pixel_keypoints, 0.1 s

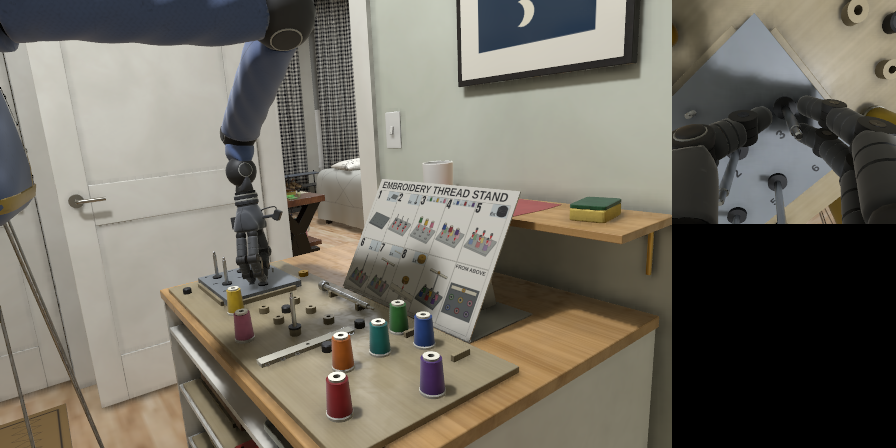R -195 126 1197, 17 98 7, -22 11 -97, 23, tips 0 -24 176, 15 22 178, -15 21 177. Camera 422, -8 -97 -21

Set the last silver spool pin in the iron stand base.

R414495498426562501419568495t500500500i500501500m500501501
